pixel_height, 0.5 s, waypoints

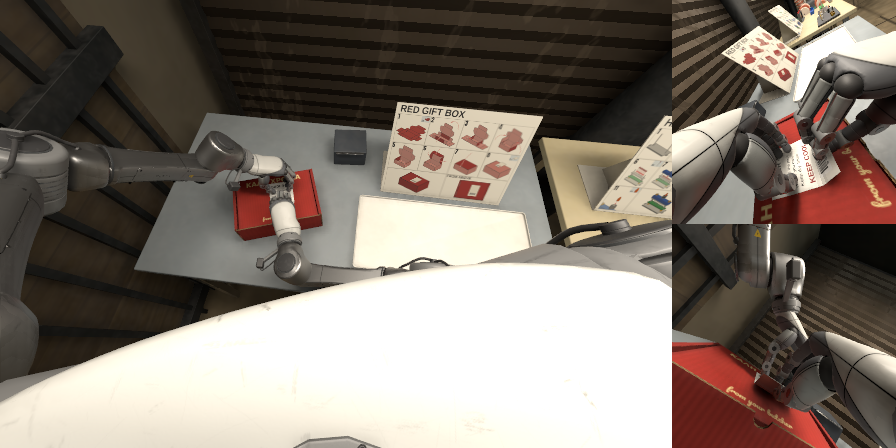R -169 692 387, -15 69 71, -14 -73 67, 0, tips 17 42 134, 25 57 135, 6 58 134, -11 54 131. L -178 703 450, 4 100 -4, -93 2 -38, 32, tips 15 -27 134, 25 -75 136, 7 -75 135, -12 -75 131. Base. Head -14 65. Camera 808, 0 91 42, 100 0 0

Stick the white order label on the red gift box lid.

R279202119500500500519t499489499i500511500m500510500r500512500 L280190095500498500501t500500500m500500500 B500500500 E502498
